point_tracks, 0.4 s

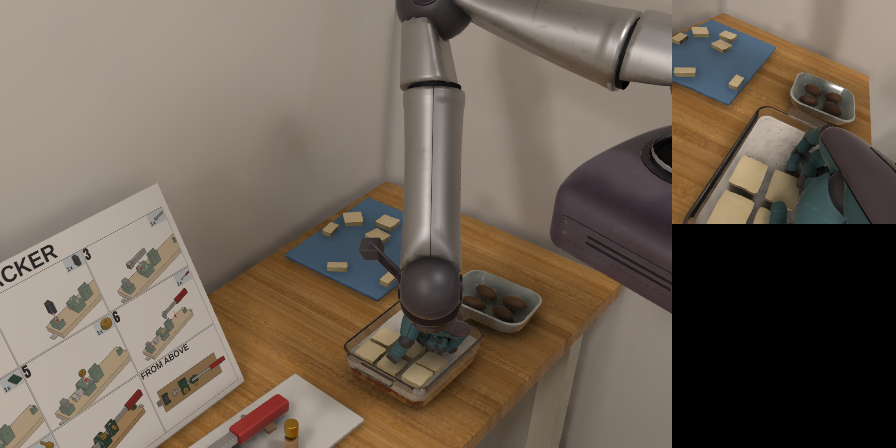R 102 176 1368, -33 71 61, 62 -33 72, 21, tips 17 22 106, 17 72 108, 6 43 72, -10 40 64, -22 40 57. Camera 935, 3 -83 -55
0: (442.1, 291.1, 1.295)
1: (399.4, 354.6, 1.354)
2: (415.9, 342.4, 1.383)
3: (0.017, 0.022, 0.106)
4: (0.017, 0.072, 0.108)
5: (0.006, 0.043, 0.072)
6: (-0.010, 0.040, 0.064)
7: (-0.022, 0.040, 0.057)

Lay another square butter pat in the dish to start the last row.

0: (440.9, 266.5, 1.289)
1: (398.3, 331.8, 1.348)
2: (414.5, 319.6, 1.377)
3: (0.016, 0.022, 0.107)
4: (0.016, 0.071, 0.108)
5: (0.006, 0.043, 0.074)
6: (-0.010, 0.040, 0.065)
7: (-0.021, 0.040, 0.059)
